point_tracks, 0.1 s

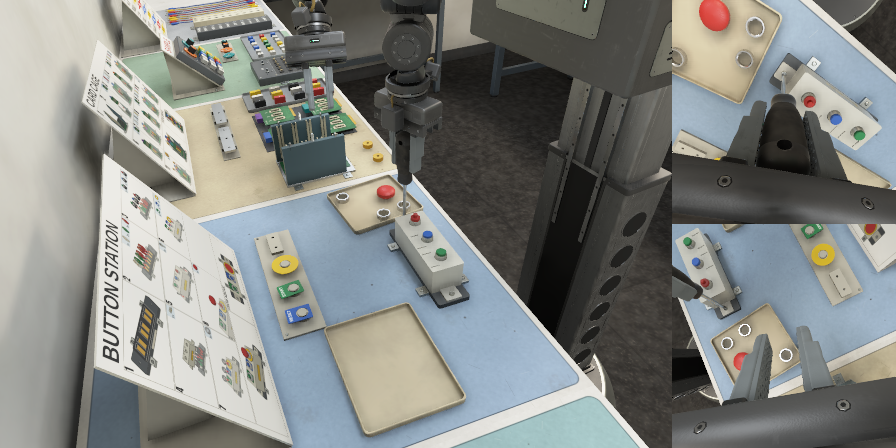R -28 -227 897, 10 99 8, -100 10 0, 24. L 124 -112 846, 7 78 62, 64 44 -63, 33. Base. Camera 617, -8 -78 -62
0: (313.5, 36.2, 0.887)
1: (331.6, 100.7, 0.897)
2: (308.2, 102.9, 0.897)
10: (406.4, 95.4, 0.772)
11: (416.3, 165.0, 0.830)
12: (394.4, 154.4, 0.863)
base: (0.000, 0.000, 0.000)

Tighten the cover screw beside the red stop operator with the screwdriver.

0: (313.5, 36.3, 0.887)
1: (331.6, 100.7, 0.897)
2: (308.3, 103.0, 0.897)
10: (406.2, 95.6, 0.772)
11: (410.7, 160.2, 0.844)
12: (399.4, 158.8, 0.850)
